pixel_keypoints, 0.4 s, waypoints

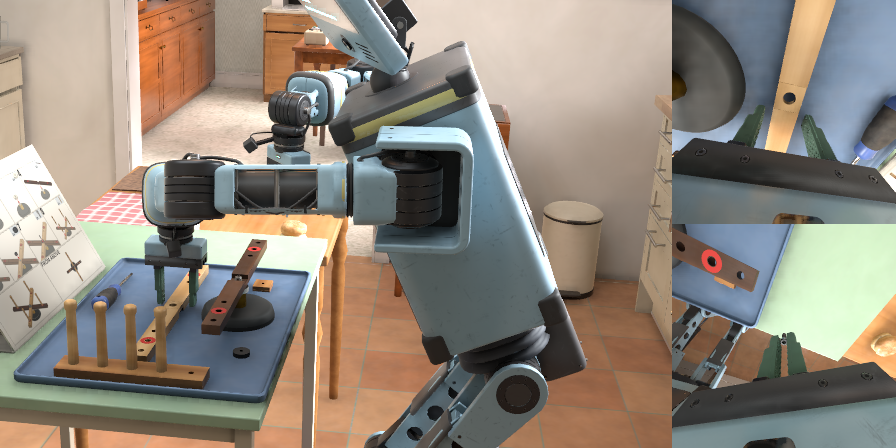R -105 -44 2058, -4 95 31, -52 -29 81, 10. L -310 144 1858, -4 95 32, -99 -7 10, 52. Base. Camera 759, 4 -95 -32

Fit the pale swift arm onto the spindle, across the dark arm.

R452388500453470502448467498 L340525501333611500349613502 B500500500
